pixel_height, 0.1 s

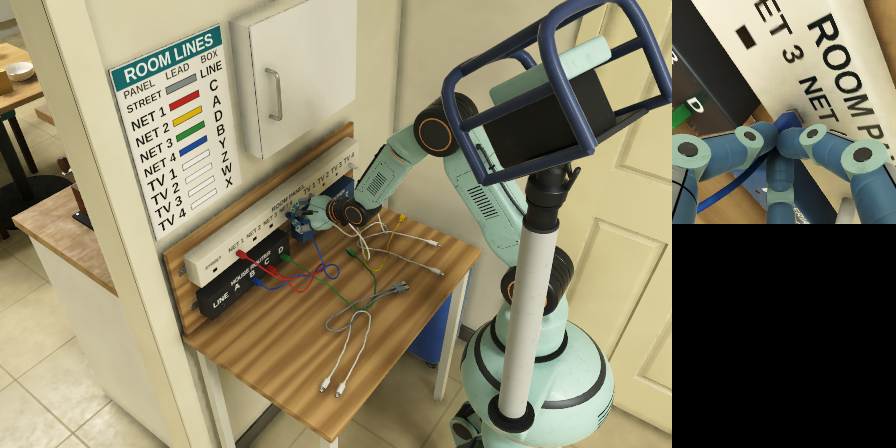R -115 989 1209, -69 51 51, 31 -43 85, 4, tips 0 -13 146, 4 2 144, -12 4 146. Base. Camera 1200, 0 64 76, 100 1 0

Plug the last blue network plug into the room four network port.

R292213213501500501496t500506497i497499498m508499497 B500500500
